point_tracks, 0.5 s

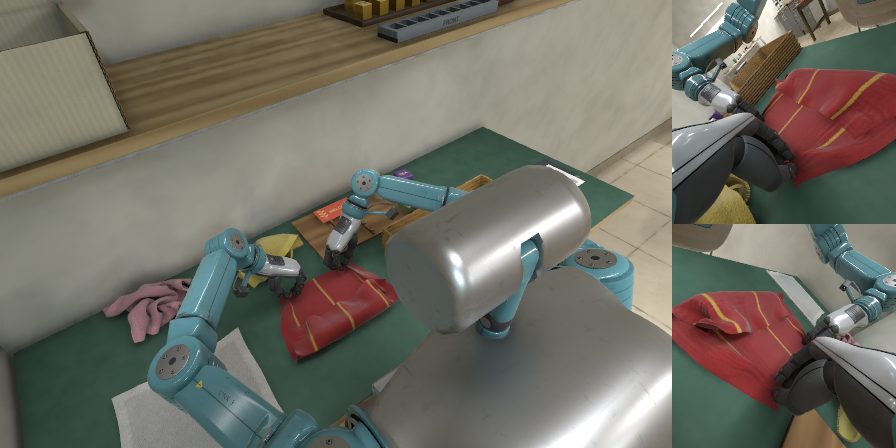R 18 103 1061, 5 75 66, -72 48 -49, 3, tips 16 40 122, 21 56 123, 5 60 124. L -113 170 997, 6 74 67, -91 31 -26, 3, tips 16 -40 122, 21 -57 124, 4 -59 124. Base. Camera 794, -6 -75 -66
0: (340.3, 228.5, 0.982)
1: (345.3, 260.5, 1.067)
2: (338.9, 265.3, 1.055)
3: (0.016, 0.040, 0.122)
4: (0.021, 0.056, 0.123)
5: (0.005, 0.060, 0.124)
10: (281.0, 259.2, 0.916)
11: (283.9, 294.7, 0.994)
12: (293.0, 291.2, 1.000)
13: (0.016, -0.040, 0.122)
14: (0.021, -0.057, 0.124)
15: (0.004, -0.059, 0.124)
base: (0.000, 0.000, 0.000)

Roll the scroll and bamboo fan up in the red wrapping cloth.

0: (339.0, 229.8, 0.981)
1: (343.8, 262.1, 1.065)
2: (338.2, 266.2, 1.055)
3: (0.016, 0.047, 0.120)
4: (0.021, 0.053, 0.123)
5: (0.005, 0.057, 0.124)
10: (283.0, 259.6, 0.919)
11: (286.5, 294.8, 0.997)
12: (294.2, 291.8, 1.002)
13: (0.017, -0.044, 0.120)
14: (0.021, -0.052, 0.123)
15: (0.004, -0.057, 0.124)
